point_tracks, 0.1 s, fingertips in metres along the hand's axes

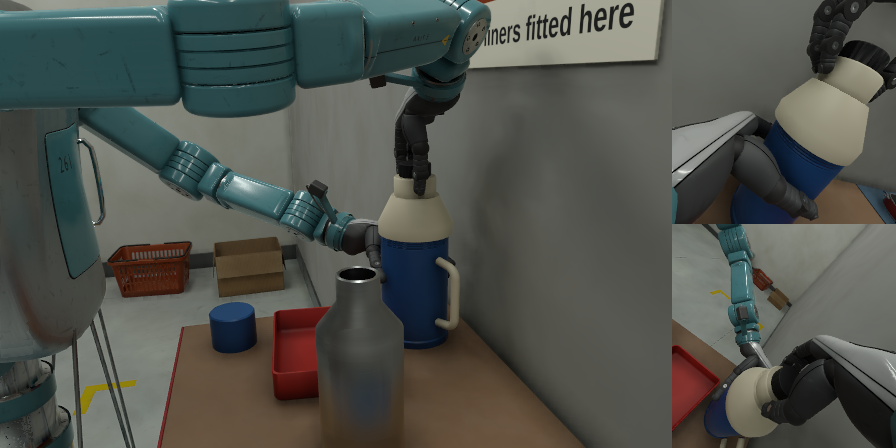R 108 -61 744, 4 96 27, -11 -26 96, 49, tips 16 15 124, 22 79 125, 3 79 125. L 116 67 784, 36 55 -76, -93 14 -34, 92, tips 16 9 123, 21 -100 126, 5 -96 127. Base. Camera 379, -4 -96 -27
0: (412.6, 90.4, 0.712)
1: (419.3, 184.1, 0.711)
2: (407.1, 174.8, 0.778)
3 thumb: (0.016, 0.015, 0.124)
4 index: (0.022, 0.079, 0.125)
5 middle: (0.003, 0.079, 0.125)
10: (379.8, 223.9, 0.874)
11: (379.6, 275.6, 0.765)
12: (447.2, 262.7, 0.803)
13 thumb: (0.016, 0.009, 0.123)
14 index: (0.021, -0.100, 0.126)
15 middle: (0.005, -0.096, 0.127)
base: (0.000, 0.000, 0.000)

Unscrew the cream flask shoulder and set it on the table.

0: (413.0, 90.4, 0.712)
1: (418.3, 183.0, 0.718)
2: (408.8, 175.7, 0.771)
3 thumb: (0.019, 0.055, 0.111)
4 index: (0.020, 0.051, 0.118)
5 middle: (0.004, 0.064, 0.121)
10: (379.8, 226.0, 0.875)
11: (384.4, 277.0, 0.768)
12: (442.7, 266.0, 0.801)
13 thumb: (0.015, -0.029, 0.125)
14 index: (0.020, -0.081, 0.129)
15 middle: (0.004, -0.078, 0.126)
